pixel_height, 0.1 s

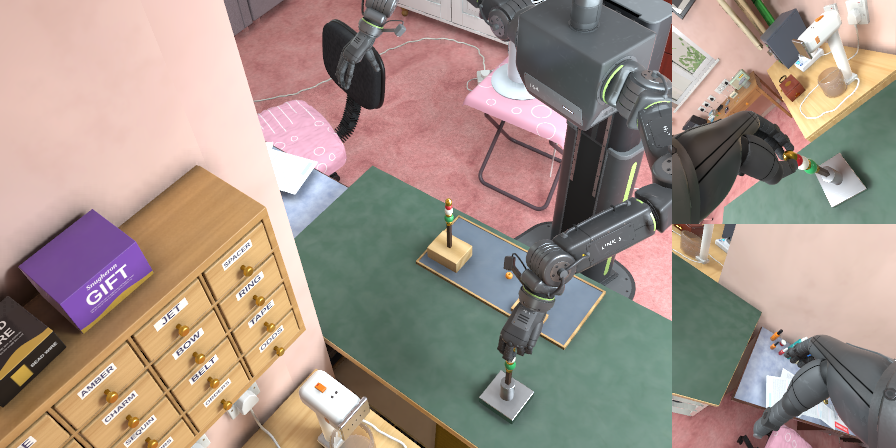R -90 1117 1450, 0 100 0, -84 0 -54, 81, tips 13 -10 103, 18 89 104, 3 90 105, -11 90 102, -24 88 86. L 177 1213 681, 1 100 0, 62 -1 78, 8, tips 14 -30 103, 20 -51 105, 5 -50 104, -9 -36 47, -18 -35 43. Base. Camera 1433, -11 76 65, 99 14 0

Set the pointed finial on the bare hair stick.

R360076316 L512348219500542501492t500485495i499509497m500505498r500499500l501500501 B500500500
